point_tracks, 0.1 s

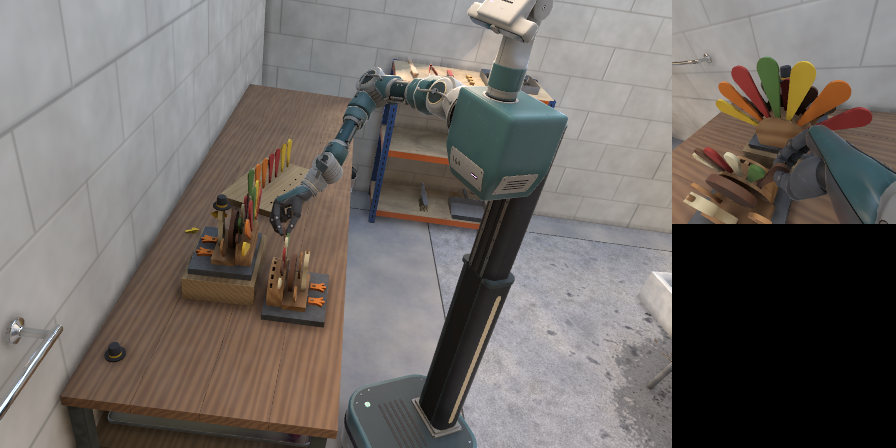R -141 19 1431, -8 98 -18, -99 -9 -5, 1, tips 15 40 124, 24 55 125, 6 56 125, -10 43 56, -22 41 51. Base. Camera 960, 13 -83 -54
0: (288.0, 187.9, 1.452)
1: (287.8, 230.2, 1.431)
2: (280.2, 229.5, 1.430)
3: (0.015, 0.040, 0.124)
4: (0.024, 0.055, 0.125)
5: (0.006, 0.056, 0.125)
6: (-0.010, 0.043, 0.056)
7: (-0.022, 0.041, 0.051)
base: (0.000, 0.000, 0.000)

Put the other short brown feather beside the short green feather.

0: (294.7, 191.7, 1.472)
1: (290.6, 232.4, 1.439)
2: (283.5, 231.2, 1.439)
3: (0.017, 0.055, 0.118)
4: (0.022, 0.047, 0.122)
5: (0.005, 0.048, 0.121)
7: (-0.021, 0.041, 0.051)
